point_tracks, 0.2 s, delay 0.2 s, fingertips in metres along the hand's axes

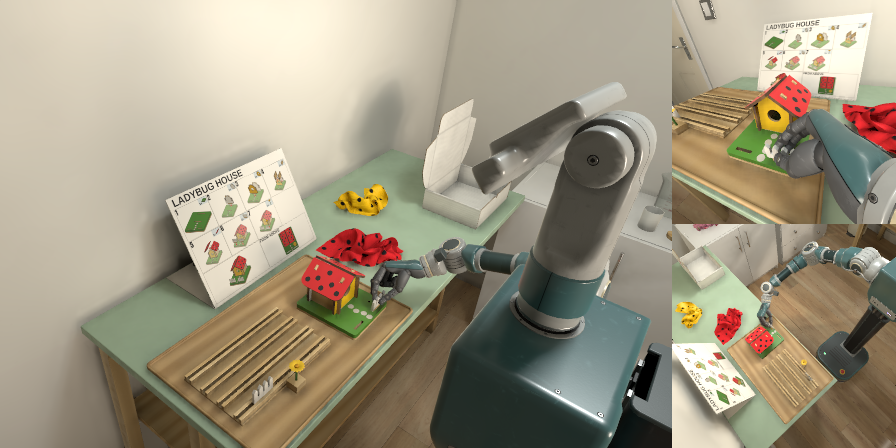R 110 189 1290, -53 84 -3, -80 -50 33, 1, tips 15 38 124, 23 54 125, 6 53 125, -10 43 56, -22 42 51. Base. Camera 903, 7 -84 -54
0: (402.9, 257.1, 1.293)
1: (381.3, 299.1, 1.287)
2: (374.6, 294.7, 1.293)
3 thumb: (0.015, 0.038, 0.124)
4 index: (0.023, 0.054, 0.125)
5 middle: (0.006, 0.053, 0.125)
6 ring: (-0.010, 0.043, 0.056)
7 little: (-0.022, 0.042, 0.051)
base: (0.000, 0.000, 0.000)

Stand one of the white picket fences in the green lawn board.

0: (402.5, 258.3, 1.303)
1: (381.1, 300.0, 1.290)
2: (374.6, 295.8, 1.297)
3 thumb: (0.015, 0.053, 0.118)
4 index: (0.022, 0.047, 0.122)
5 middle: (0.006, 0.045, 0.121)
